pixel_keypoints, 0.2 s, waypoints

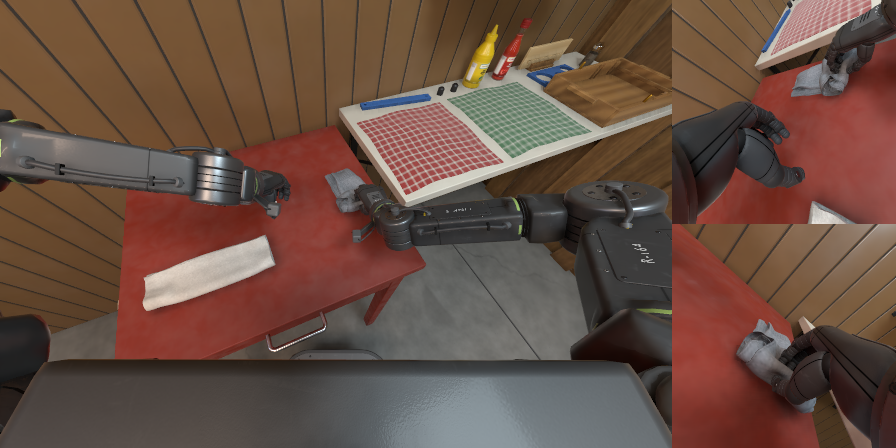R 68 -53 661, -11 16 98, -25 -96 13, 12, tips 13 32 102, 17 56 104, 4 57 104, -11 55 102, -23 57 92. L -128 -42 541, 0 54 84, -32 80 -51, 41, tips 12 -13 105, 18 -66 105, 3 -66 105, -10 -66 102, -24 -68 91. Base. Head 0 57. Camera 1348, 0 -54 -84

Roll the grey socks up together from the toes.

R534449509524474509522464507t500503499i500494499m500496499r500497500l500497500 L430412501437484504447458498t500500500i500500500m500500500r500499500l500500500 B500500500 E500500
